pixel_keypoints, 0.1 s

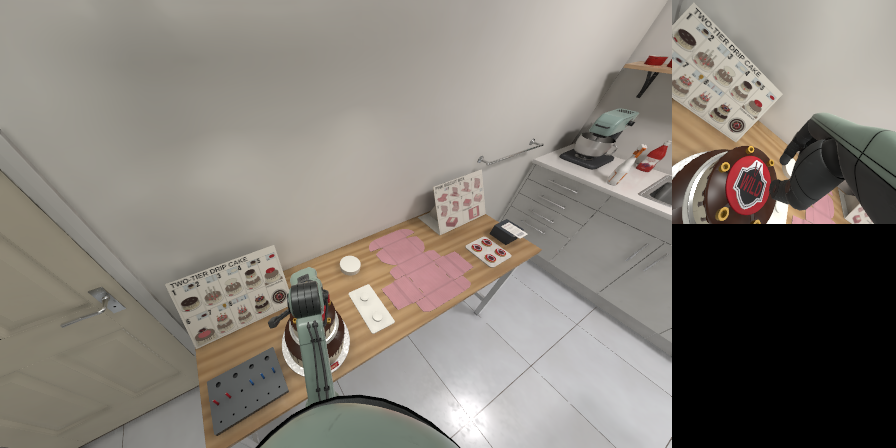R -86 240 781, 18 64 75, -36 -66 66, 14, tips 19 32 149, 21 80 150, 8 52 89, -13 49 80. Base. Head 13 42. Camera 1816, 0 -74 -67

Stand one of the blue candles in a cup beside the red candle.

R448601504460634501459623494t500500500i500501500m500500500r500500500 B500500500 E500500
